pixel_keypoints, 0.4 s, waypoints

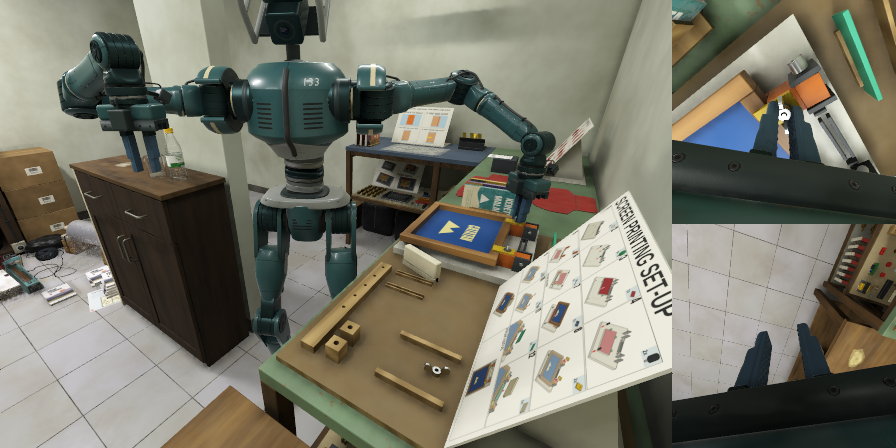R -397 -122 648, 1 91 41, 100 3 -8, 29. L 532 -21 898, 1 91 42, 14 41 -90, 12. Base. Camera 450, -1 -91 -42

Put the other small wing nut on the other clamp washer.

R295321500 L691427497687492488675483506 B500500500
